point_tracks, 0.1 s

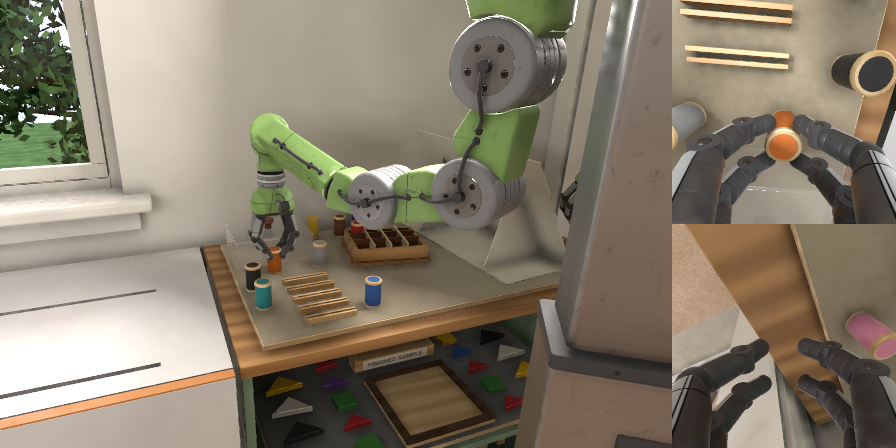R 629 -19 1240, -14 80 58, -99 -14 -4, 24, tips 18 -20 147, 18 20 147, -18 20 147, -18 -20 147. L -138 58 1057, -1 94 35, -91 13 -39, 13, tips 19 15 147, 18 -15 147, -18 -14 147, -18 13 147. Base. Camera 494, 1 -94 -35
0: (597.9, 176.2, 1.170)
1: (584.8, 216.9, 1.241)
2: (568.6, 214.6, 1.239)
3: (0.018, -0.020, 0.147)
4: (0.018, 0.020, 0.147)
5: (-0.018, 0.020, 0.147)
6: (-0.018, -0.020, 0.147)
10: (270.9, 197.5, 1.015)
11: (265.5, 250.3, 1.050)
12: (279.9, 248.0, 1.063)
13: (0.019, 0.015, 0.147)
14: (0.018, -0.015, 0.147)
15: (-0.018, -0.014, 0.147)
16: (-0.018, 0.013, 0.147)
base: (0.000, 0.000, 0.000)

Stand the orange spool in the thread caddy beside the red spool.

0: (597.8, 176.3, 1.170)
1: (584.7, 217.0, 1.241)
2: (568.6, 214.7, 1.239)
3: (0.018, -0.020, 0.146)
10: (271.0, 197.0, 1.015)
11: (268.6, 249.5, 1.053)
12: (277.2, 248.1, 1.061)
13: (0.019, 0.009, 0.145)
14: (0.018, -0.011, 0.145)
15: (-0.018, -0.008, 0.145)
16: (-0.018, 0.009, 0.145)
